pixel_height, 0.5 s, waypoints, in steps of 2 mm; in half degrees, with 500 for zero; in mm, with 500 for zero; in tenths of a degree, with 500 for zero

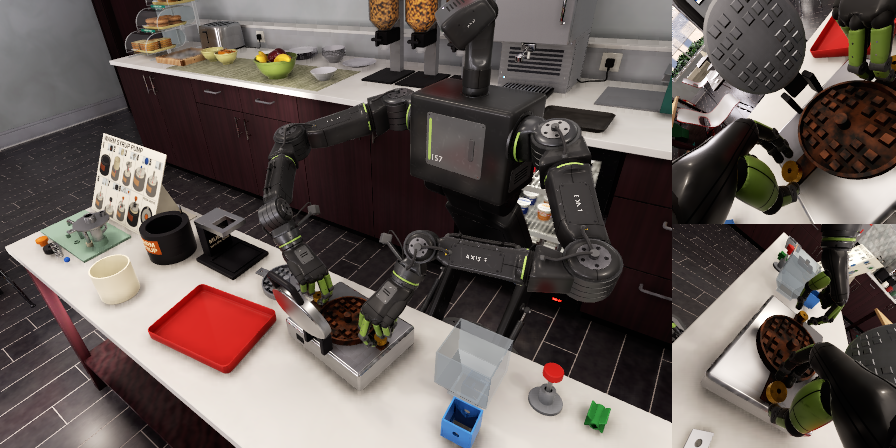R -108 736 824, -1 100 0, 68 1 -73, 29, tips 15 26 124, 25 71 125, 6 69 125, -10 42 57, -22 42 51. L 37 732 677, 1 100 -1, 85 0 52, 31, tips 14 -23 124, 24 -68 125, 6 -70 125, -10 -43 56, -22 -41 51. Base. Camera 1626, -4 54 84, 100 8 0

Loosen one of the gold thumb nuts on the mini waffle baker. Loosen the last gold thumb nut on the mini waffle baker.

R317292445499574498503t500498500i499500500m501502500r500499506l500498506 L380334446502575499501t500500500i500498500m500500500r500502507l500502506 B500500500
